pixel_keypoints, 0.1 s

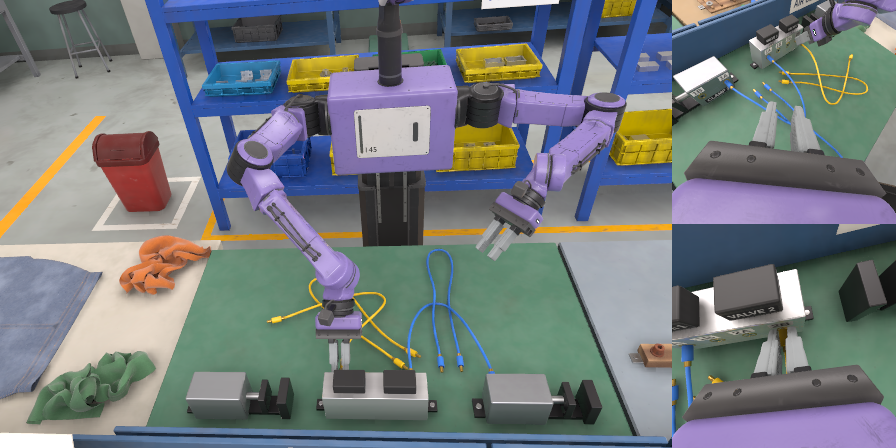R 9 313 1049, 3 100 2, -99 3 11, 12. L 331 57 1067, -59 80 9, -56 -49 67, 23. Base. Camera 972, -9 -76 -64

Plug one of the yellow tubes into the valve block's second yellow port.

R501639495507723492498723491 L684474499642533499658548499 B500500500
